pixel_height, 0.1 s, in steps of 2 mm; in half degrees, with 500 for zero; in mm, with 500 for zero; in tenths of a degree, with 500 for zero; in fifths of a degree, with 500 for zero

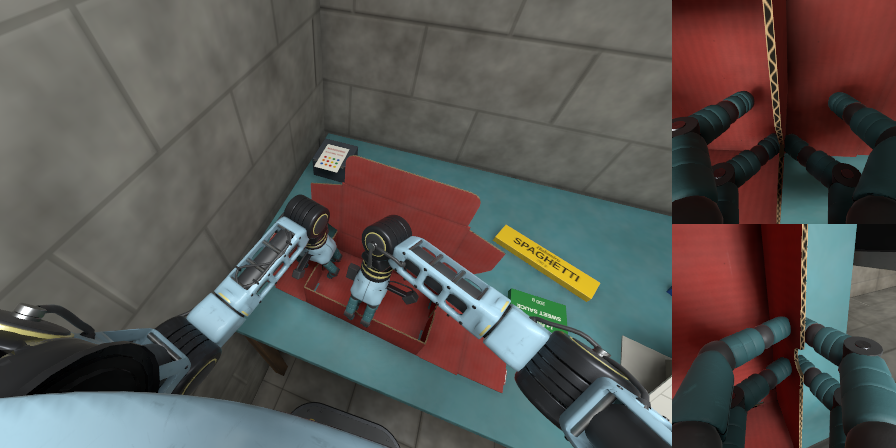R 55 643 228, -15 95 -29, -44 -33 -83, 0, tips 19 -1 129, 19 11 131, -19 12 132, -19 0 128. L -34 667 366, 10 99 8, -89 5 45, 55, tips 19 41 131, 19 -30 131, -19 -7 128, -19 6 128. Base. Head 17 54. Camera 1512, 0 81 59, 100 0 0

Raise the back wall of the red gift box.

R360315433507501497500t500519488i500464476m500464476r500527479 L321263422498500501501t500499500i500500500m500525483r500476484 B500500500
